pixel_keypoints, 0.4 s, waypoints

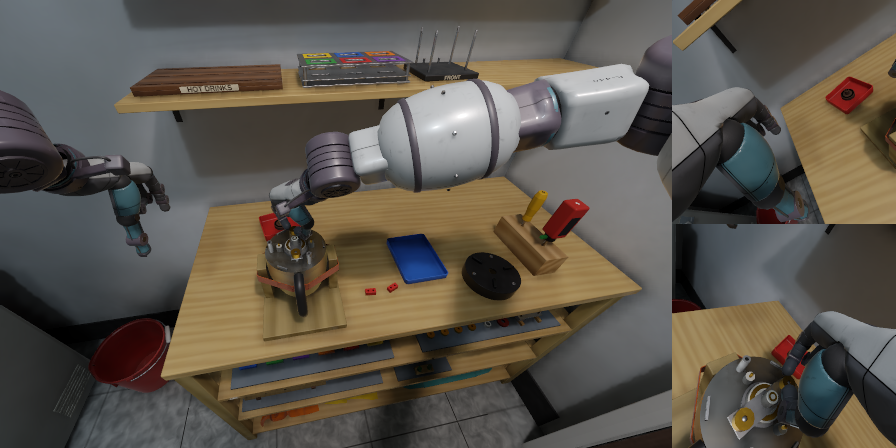R -103 17 621, -2 73 69, -66 -53 54, 4, tips 18 40 133, 27 74 136, 9 55 79. L -357 -1 508, 0 74 67, 18 66 -73, 72, tips 22 5 153, 21 -120 154, 8 -54 93. Base. Head -10 42. Camera 619, 0 -74 -67

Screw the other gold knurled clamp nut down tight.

R453447506462512504454504505t500499500i501500500m500500500 L285417502311520506326477497t500500500m500500500 B500500500 E499500
